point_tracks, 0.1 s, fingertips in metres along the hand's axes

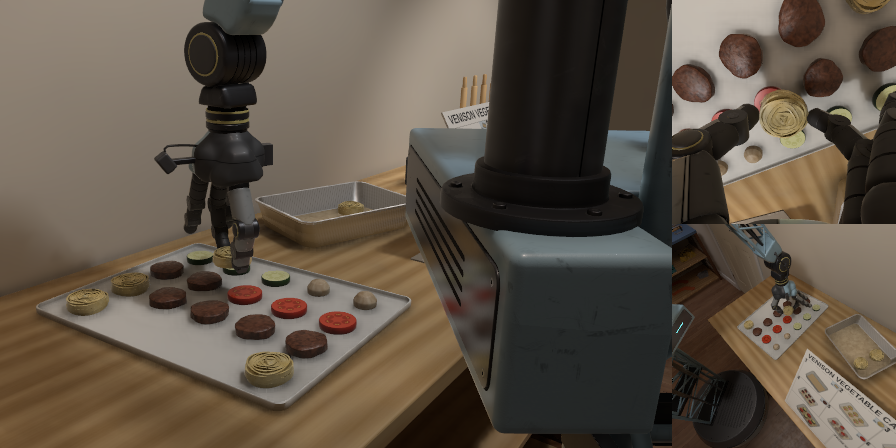R -155 35 920, -3 95 32, -47 -30 83, 52, tips 0 -39 176, 30 112 167, 0 36 178, -30 112 167. Camera 398, 2 -95 -31
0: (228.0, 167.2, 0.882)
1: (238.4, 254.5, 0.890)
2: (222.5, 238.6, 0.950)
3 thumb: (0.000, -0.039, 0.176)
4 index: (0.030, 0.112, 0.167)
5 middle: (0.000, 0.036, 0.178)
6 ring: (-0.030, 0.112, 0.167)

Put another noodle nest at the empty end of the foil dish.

0: (248.6, 156.8, 0.930)
1: (254.3, 238.4, 0.944)
2: (246.3, 226.6, 0.994)
3 thumb: (0.000, -0.037, 0.176)
4 index: (0.030, 0.118, 0.163)
5 middle: (0.000, 0.032, 0.177)
6 ring: (-0.030, 0.118, 0.163)
